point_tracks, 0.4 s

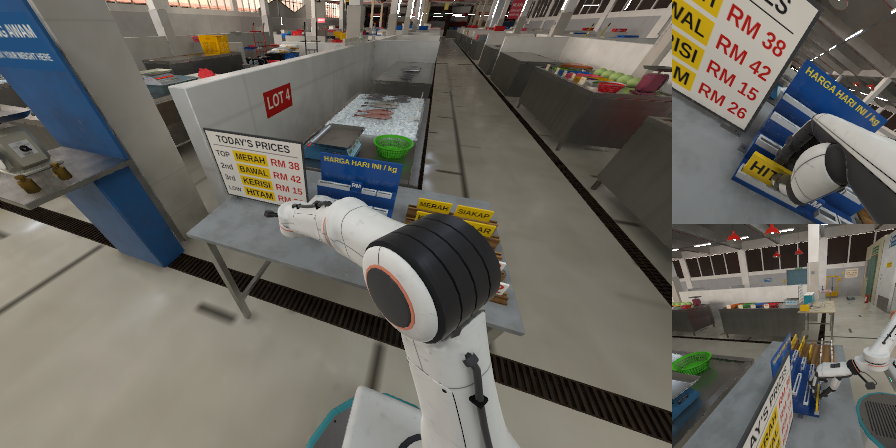R -55 2 868, 8 51 86, 37 -81 45, 3, tips 22 53 177, 35 77 179, 9 79 179, -15 61 79, -31 59 72. Base. Head 20 42. Camera 637, 0 -75 -67
0: (316.3, 205.8, 0.765)
1: (319.7, 226.0, 0.863)
2: (322.1, 221.1, 0.873)
3: (0.022, 0.053, 0.177)
4: (0.035, 0.077, 0.179)
5: (0.009, 0.079, 0.179)
6: (-0.015, 0.061, 0.079)
7: (-0.031, 0.059, 0.072)
base: (0.000, 0.000, 0.000)
head: (0.350, 0.727)

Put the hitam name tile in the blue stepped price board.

0: (316.4, 205.8, 0.766)
1: (319.6, 226.2, 0.863)
2: (322.3, 220.6, 0.875)
3: (0.022, 0.051, 0.177)
4: (0.035, 0.079, 0.179)
5: (0.009, 0.081, 0.179)
6: (-0.014, 0.061, 0.080)
7: (-0.030, 0.059, 0.072)
head: (0.347, 0.727)
